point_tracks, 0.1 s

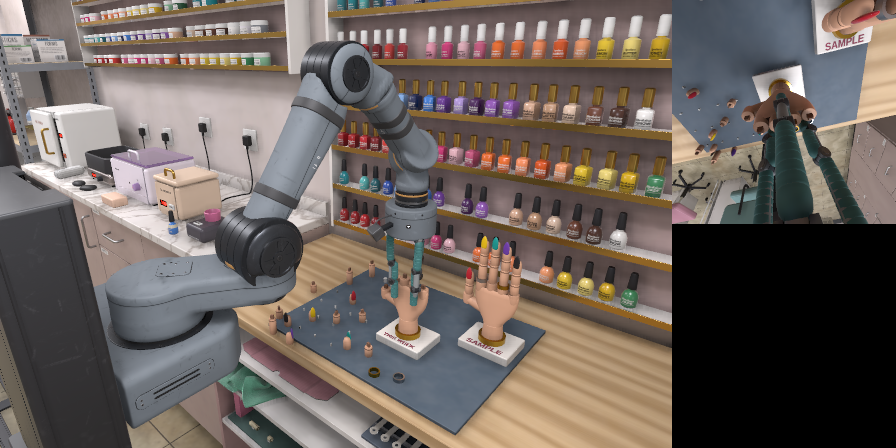R 151 144 972, 2 93 36, 97 6 -22, 40. Base. Camera 620, -2 -93 -36
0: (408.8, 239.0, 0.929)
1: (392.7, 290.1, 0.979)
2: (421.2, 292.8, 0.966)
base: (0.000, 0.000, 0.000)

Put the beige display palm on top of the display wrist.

0: (408.8, 239.7, 0.931)
1: (388.2, 290.3, 0.983)
2: (425.8, 293.9, 0.965)
